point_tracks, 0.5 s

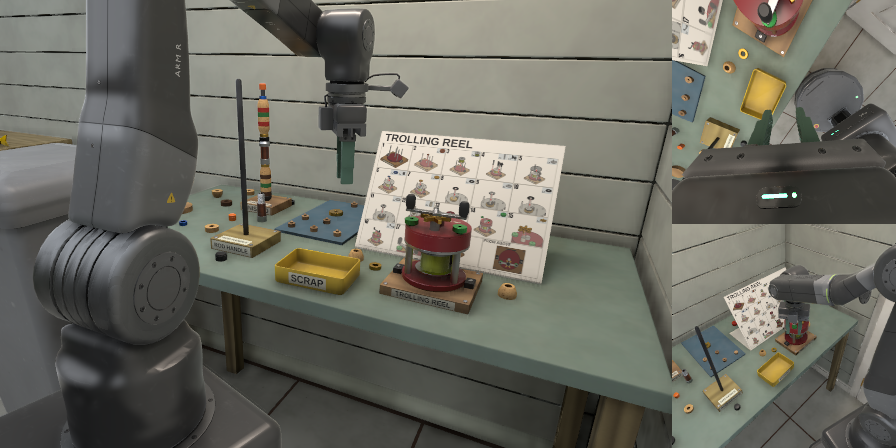R 15 -87 800, -2 94 33, 15 33 -93, 33. Base. Camera 417, 2 -94 -33
0: (345.6, 101.9, 0.760)
1: (341.3, 169.6, 0.825)
2: (346.3, 176.8, 0.775)
base: (0.000, 0.000, 0.000)

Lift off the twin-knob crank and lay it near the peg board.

0: (414.5, 84.0, 0.758)
1: (409.7, 153.6, 0.822)
2: (409.3, 159.4, 0.772)
